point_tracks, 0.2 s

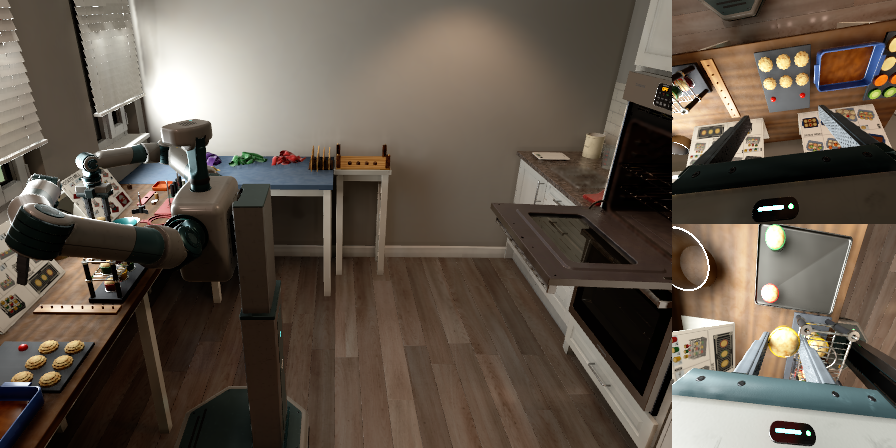R -977 -8 1993, -1 91 42, 100 1 0, 54. L -867 127 1386, -33 86 40, 1 42 -91, 126. Base. Camera 1057, 1 -91 -42
0: (94.3, 194.2, 1.943)
1: (91.1, 221.0, 1.993)
2: (108.9, 221.3, 1.993)
10: (38.8, 231.6, 1.338)
11: (20.2, 280.2, 1.319)
12: (48.6, 254.6, 1.452)
base: (0.000, 0.000, 0.000)

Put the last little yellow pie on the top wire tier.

0: (93.4, 195.5, 1.879)
1: (90.6, 223.3, 1.929)
2: (108.4, 223.4, 1.928)
10: (38.8, 231.6, 1.338)
11: (20.2, 280.2, 1.319)
12: (48.6, 254.5, 1.452)
base: (0.000, 0.000, 0.001)
